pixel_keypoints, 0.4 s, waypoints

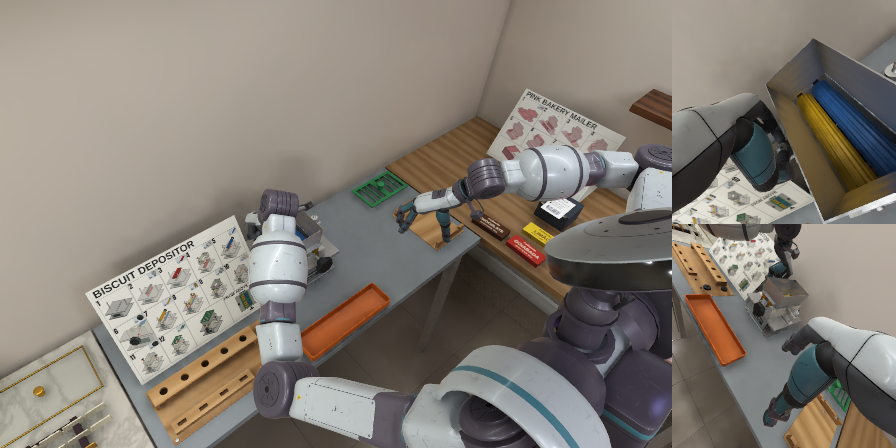R 257 21 1323, -4 68 73, -94 -27 20, 112, tips 21 -9 153, 33 121 156, 9 125 155. L -222 72 1368, -7 81 58, 65 47 -59, 6, tips 24 -38 134, 27 -73 135, 9 -55 84. Base. Camera 2052, 4 -68 -73

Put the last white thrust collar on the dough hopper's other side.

R594465500610519499564499501t500500499i501506498m500500500 L425485500430538498423530502t500502500i500498500m500500499 B500500500
